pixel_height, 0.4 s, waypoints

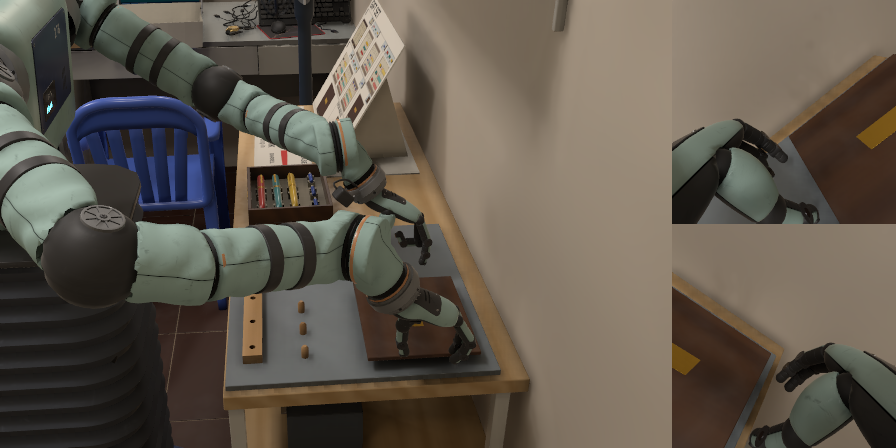R 117 606 766, -1 99 17, 100 2 -5, 49, tips 13 8 105, 20 70 105, 5 71 106. L 99 606 986, 2 99 -17, -99 0 -12, 33, tips 13 -8 104, 13 -71 105, 5 -37 62. Base. Camera 661, 0 48 88, 100 0 0

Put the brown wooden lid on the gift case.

R427353049500500500501t500500500i500500500m500500500 L400261050500500500499t500500500i500500500m500500500
